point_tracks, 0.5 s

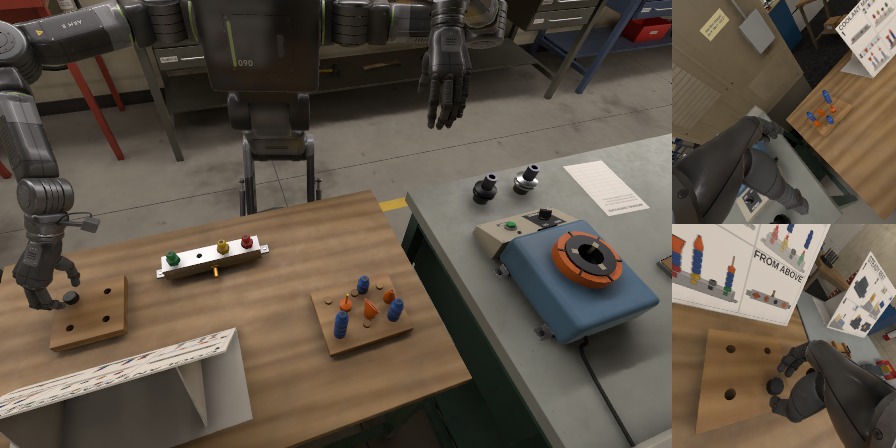R -584 148 793, -5 62 78, -28 74 -61, 37, tips 15 21 124, 24 73 125, 6 73 125, -10 40 66, -22 39 60. L 185 -240 738, -6 62 78, -7 -78 62, 96, tips 15 12 123, 21 -106 124, 4 -106 125, -13 -107 122, -28 -104 102. Base. Camera 1640, 6 -62 -78
0: (32.1, 261.3, 0.700)
1: (74.4, 280.4, 0.811)
2: (55.2, 302.8, 0.776)
3: (0.015, 0.021, 0.124)
4: (0.024, 0.073, 0.125)
5: (0.006, 0.073, 0.125)
6: (-0.010, 0.040, 0.066)
7: (-0.022, 0.039, 0.060)
10: (444.4, 43.9, 0.644)
11: (421.0, 87.6, 0.774)
12: (433.8, 121.3, 0.703)
13: (0.015, 0.012, 0.123)
14: (0.021, -0.106, 0.124)
15: (0.004, -0.106, 0.125)
16: (-0.013, -0.107, 0.122)
17: (-0.028, -0.104, 0.102)
base: (0.000, 0.000, 0.000)

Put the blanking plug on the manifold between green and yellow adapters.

0: (36.6, 265.9, 0.710)
1: (77.2, 284.0, 0.821)
2: (58.5, 306.4, 0.786)
7: (-0.021, 0.039, 0.059)
10: (444.3, 43.9, 0.644)
11: (420.9, 87.6, 0.774)
12: (433.7, 121.3, 0.703)
